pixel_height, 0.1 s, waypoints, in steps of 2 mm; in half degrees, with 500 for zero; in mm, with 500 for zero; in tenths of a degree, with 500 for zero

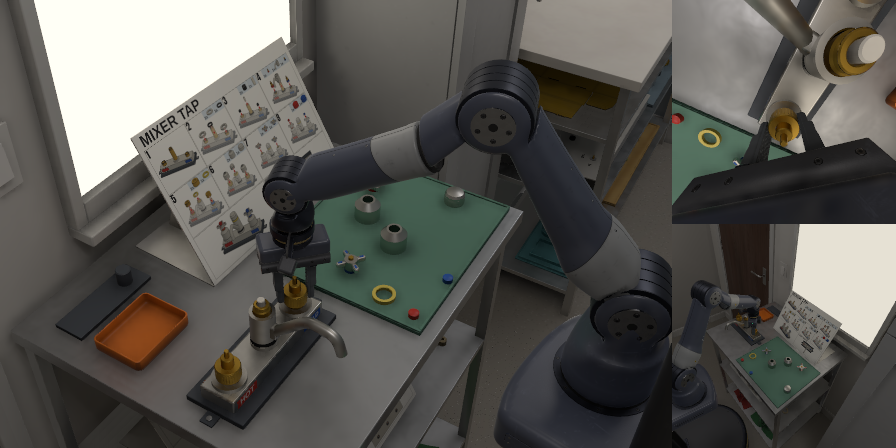R -59 992 978, 1 100 0, -97 1 -24, 39. Base. Camera 1917, 1 65 76, 100 -1 0

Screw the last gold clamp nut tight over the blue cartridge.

R294291462500500501483 B501500500
